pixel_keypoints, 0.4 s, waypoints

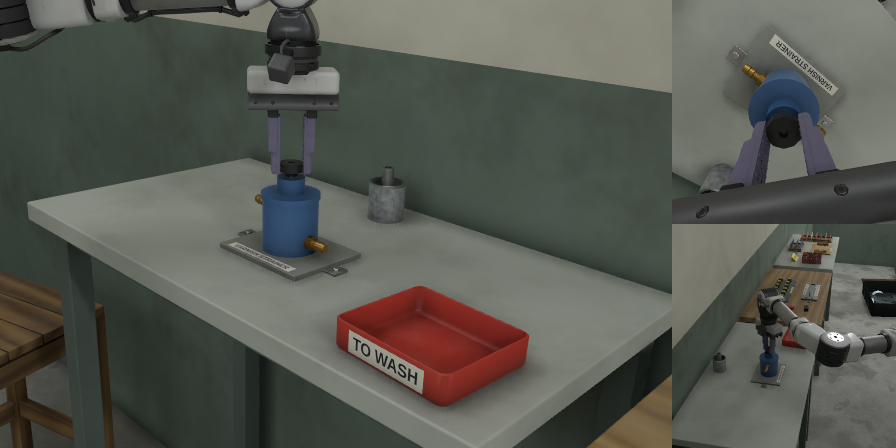R -57 -77 975, -4 94 33, -99 1 -12, 29. Camera 1241, 4 -94 -34

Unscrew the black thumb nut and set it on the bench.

R457266499460405504451409494
